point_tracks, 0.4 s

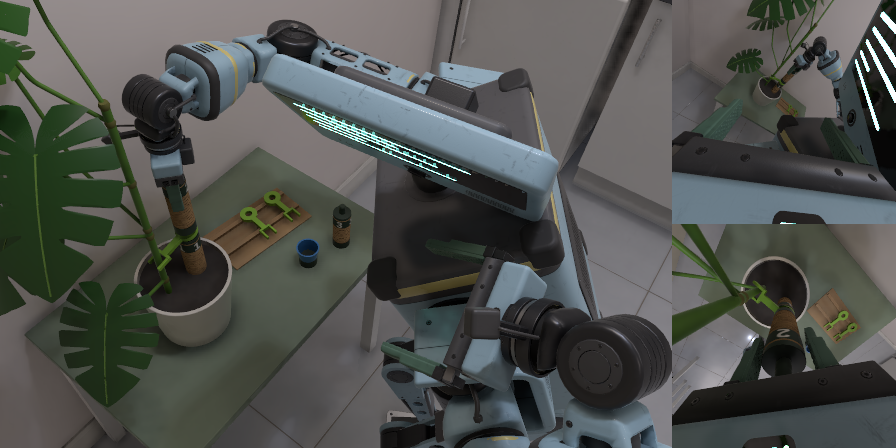R -293 -59 1123, -2 64 77, -23 -75 62, 56. L 87 79 649, -67 -15 72, 42 -88 21, 110. Base. Camera 1226, 2 -64 -77
0: (162.6, 142.4, 1.031)
1: (176.8, 206.3, 1.099)
2: (173.8, 176.6, 1.146)
10: (517.2, 329.1, 0.562)
11: (440.2, 243.2, 0.662)
12: (392.1, 354.8, 0.636)
base: (0.000, 0.000, 0.000)

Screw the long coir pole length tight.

0: (162.4, 142.3, 1.031)
1: (178.5, 205.8, 1.099)
2: (171.8, 176.9, 1.145)
10: (516.9, 329.1, 0.562)
11: (440.0, 243.3, 0.662)
12: (392.0, 354.8, 0.636)
